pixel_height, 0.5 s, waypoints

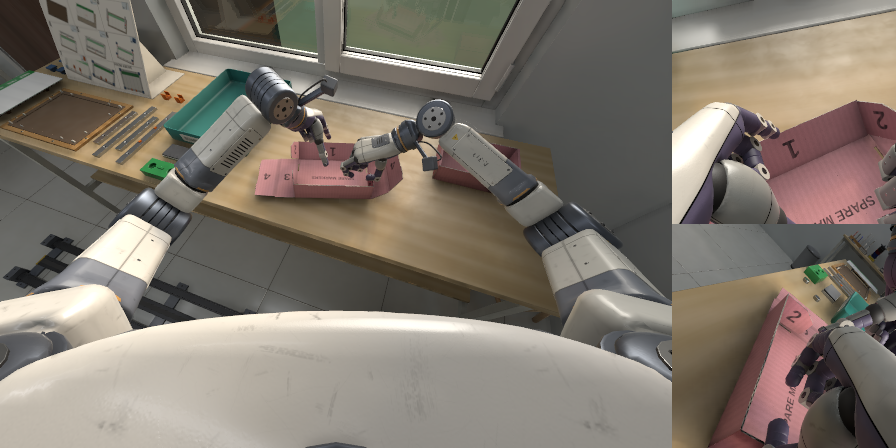R 59 467 410, -24 97 1, -97 -24 0, 19, tips 17 23 105, 17 69 107, 6 44 74, -10 40 66, -21 39 60. L -25 429 484, 37 92 -13, -4 -12 -99, 72, tips 15 12 123, 15 -105 124, 6 -43 75, -10 -40 66, -22 -39 59. Base. Head 0 60. Camera 517, 0 87 50, 100 0 0

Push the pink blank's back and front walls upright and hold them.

R357182032499499504506t503493501i500499500m500500500r500500500l500500501 L326147085500501501499t500500500i500501500m500500499r500500501l501500501 B500500500
